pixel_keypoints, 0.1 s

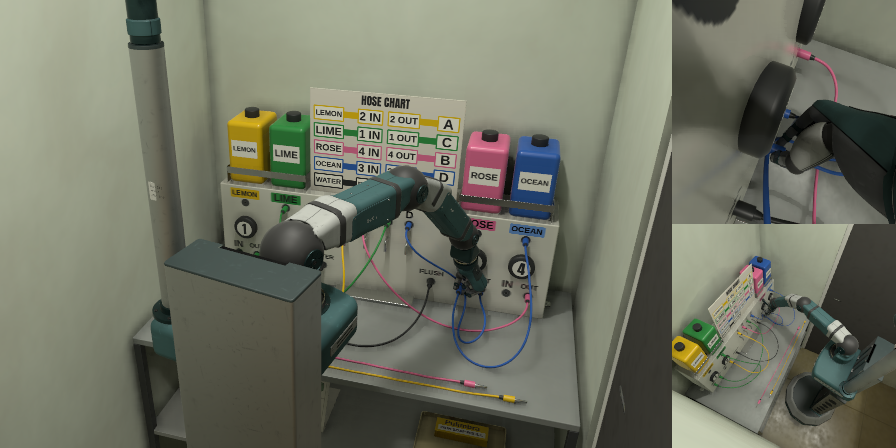R 355 186 1848, -34 45 82, 77 64 -4, 2, tips 14 35 124, 16 58 125, 7 45 62. Base. Camera 1072, 1 -89 -45

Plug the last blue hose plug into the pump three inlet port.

R644571500621593500624599500t502501499i501499499m500499507 B500500500
